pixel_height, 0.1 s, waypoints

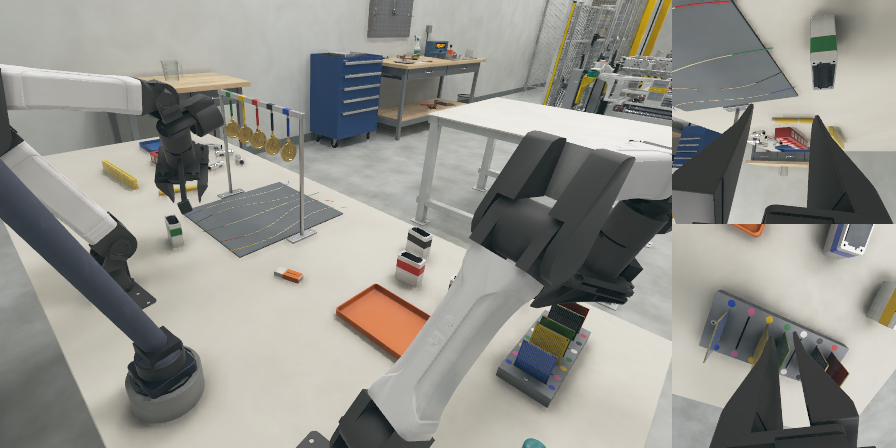R 336 385 479, -17 97 14, 15 -12 98, 17. L -324 376 784, -17 82 55, -98 -6 -21, 53. Camera 498, 2 48 88, 100 -4 0

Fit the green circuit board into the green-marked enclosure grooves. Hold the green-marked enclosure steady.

R550303108502533511500 L178202113518473500500
